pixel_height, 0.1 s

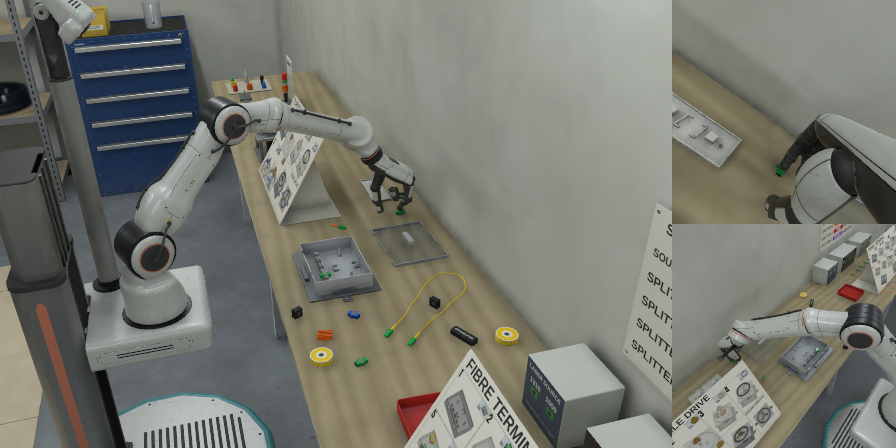R 135 920 1769, -7 100 3, 96 6 26, 25, tips 21 34 177, 22 99 178, 9 62 105, -14 57 94, -30 55 84. Base. Camera 952, -2 48 88, 100 4 0

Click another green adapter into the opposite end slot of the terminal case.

R387209029500500501501t500499499i499500500m500501499r500500500l500501500 B500500500
